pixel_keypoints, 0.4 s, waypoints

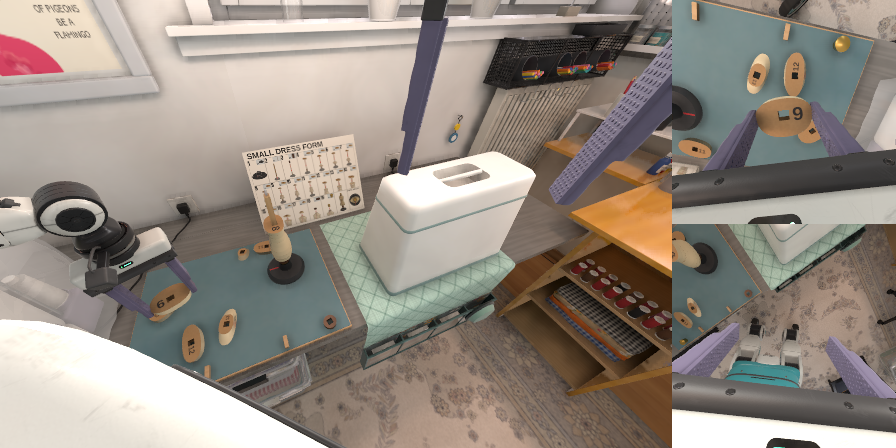R 138 -50 214, 0 71 70, 94 24 -25, 128. L -362 162 490, 0 71 71, -75 47 -46, 76. Base. Camera 631, 0 -71 -70

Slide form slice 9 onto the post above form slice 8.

R736153500 L329477461344566448375518485 B500500500
